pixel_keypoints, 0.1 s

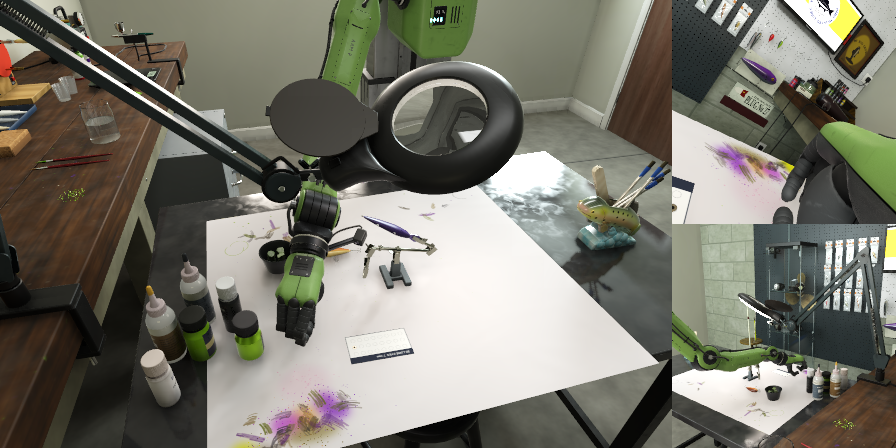R -52 188 682, -7 98 18, -18 17 -97, 1, tips 18 34 106, 19 57 107, 6 44 74, -10 40 66. Camera 582, -3 -81 -58

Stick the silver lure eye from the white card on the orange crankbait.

R479578473479671503473686498t500501499i500499499m500500501r500500501
